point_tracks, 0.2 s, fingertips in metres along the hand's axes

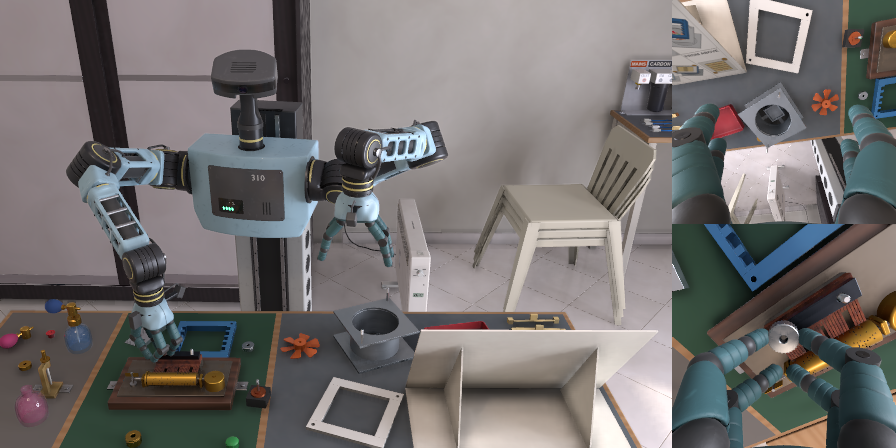R -384 275 1356, -1 89 45, 84 25 -49, 22, tips 19 -20 130, 19 19 131, -19 10 127, -19 -9 127. L 40 58 1251, 0 89 45, -99 -8 15, 112, tips 19 66 131, 19 -66 131, -19 -66 131, -19 66 131. Base. Camera 1733, 0 -89 -45
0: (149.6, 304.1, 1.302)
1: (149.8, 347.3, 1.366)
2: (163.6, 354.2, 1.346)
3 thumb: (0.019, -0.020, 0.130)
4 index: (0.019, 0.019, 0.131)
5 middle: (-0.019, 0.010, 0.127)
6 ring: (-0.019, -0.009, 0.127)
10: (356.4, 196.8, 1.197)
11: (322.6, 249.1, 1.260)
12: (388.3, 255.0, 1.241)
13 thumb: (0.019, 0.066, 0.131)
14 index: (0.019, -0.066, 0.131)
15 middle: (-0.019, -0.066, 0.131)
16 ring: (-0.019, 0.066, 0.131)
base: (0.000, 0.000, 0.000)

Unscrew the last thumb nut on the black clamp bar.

0: (151.7, 304.5, 1.300)
1: (153.1, 350.1, 1.357)
2: (164.2, 352.3, 1.350)
3 thumb: (0.019, -0.005, 0.125)
4 index: (0.019, -0.004, 0.120)
5 middle: (-0.019, -0.003, 0.121)
6 ring: (-0.019, 0.004, 0.121)
10: (356.3, 196.7, 1.197)
11: (322.6, 249.1, 1.261)
12: (388.3, 254.9, 1.241)
